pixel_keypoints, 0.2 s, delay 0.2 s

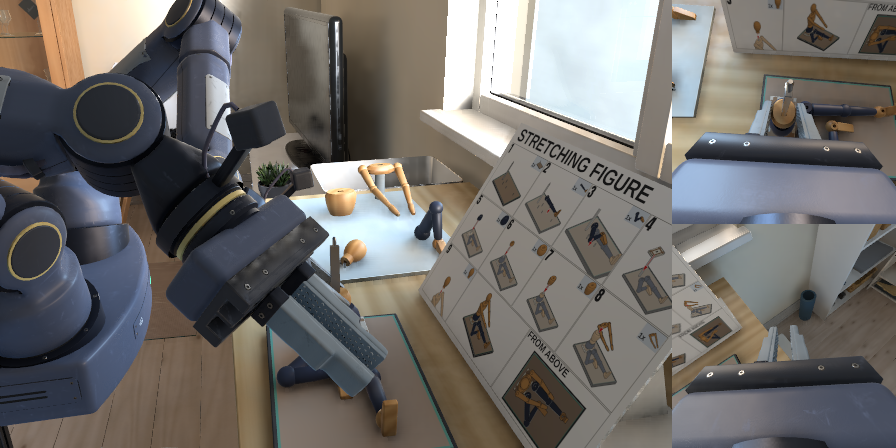R 15 91 395, 73 68 -7, -40 36 -84, 17. L 0 95 794, 70 62 36, 14 37 -92, 35. Base. Camera 462, -2 -93 -38

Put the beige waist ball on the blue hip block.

R391521500 L434523500503624492496587507 B500500500
